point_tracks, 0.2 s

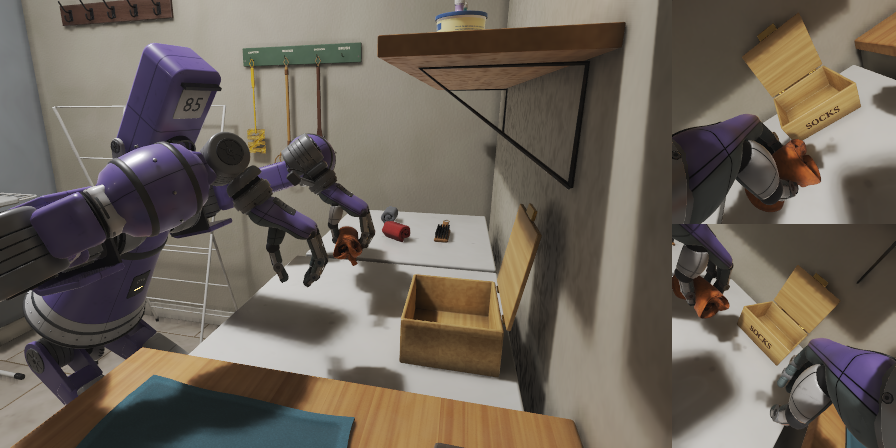R -67 84 718, 1 96 27, 100 -1 -1, 25, tips 15 27 124, 21 67 125, 4 67 125, -13 67 122. L 31 48 930, 1 96 27, -98 -4 18, 24, tips 15 -27 124, 21 -65 126, 4 -65 125, -13 -59 122. Base. Camera 435, -1 -96 -27
0: (292.6, 203.5, 0.686)
1: (281.8, 273.2, 0.718)
2: (308.8, 273.0, 0.718)
3: (0.015, 0.027, 0.124)
4: (0.021, 0.067, 0.125)
5: (0.004, 0.067, 0.125)
6: (-0.013, 0.067, 0.122)
10: (349.0, 191.0, 0.898)
11: (339.3, 244.7, 0.934)
12: (359.1, 245.7, 0.926)
13: (0.015, -0.027, 0.124)
14: (0.021, -0.065, 0.126)
15: (0.004, -0.065, 0.125)
16: (-0.013, -0.059, 0.122)
base: (0.000, 0.000, 0.000)

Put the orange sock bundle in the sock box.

0: (292.9, 203.2, 0.687)
1: (282.1, 272.9, 0.719)
2: (309.0, 272.7, 0.719)
4: (0.021, 0.067, 0.126)
6: (-0.013, 0.068, 0.122)
10: (349.1, 190.8, 0.899)
11: (340.0, 244.5, 0.935)
12: (358.5, 245.4, 0.927)
13: (0.015, -0.029, 0.124)
14: (0.021, -0.064, 0.125)
16: (-0.013, -0.060, 0.122)
base: (0.010, -0.023, -0.046)
